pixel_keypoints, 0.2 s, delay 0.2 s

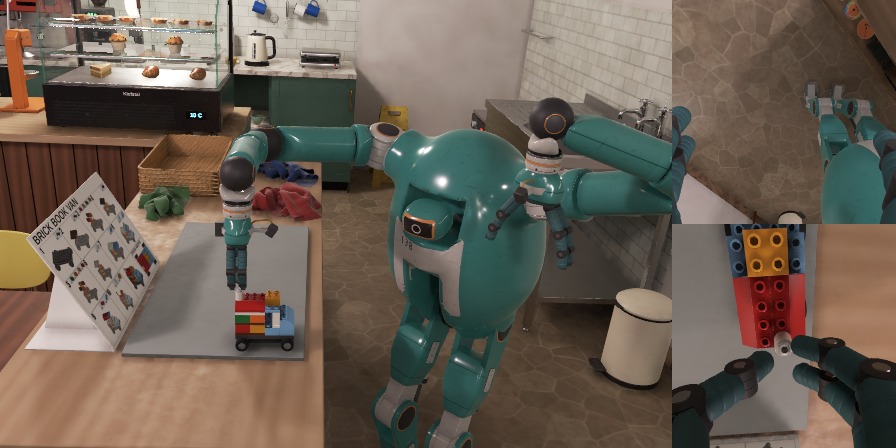R -209 120 1338, -4 94 33, 7 33 -94, 12, tips 0 -16 145, 12 13 146, -12 14 146. L 349 40 1144, -5 92 39, -72 -30 62, 126, tips 0 75 145, 12 -74 147, -12 -74 147. Base. Camera 807, 5 -92 -39

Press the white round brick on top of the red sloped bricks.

R401498498403570506400586490t500488500i500513500m500512500 L701438500 B500500500
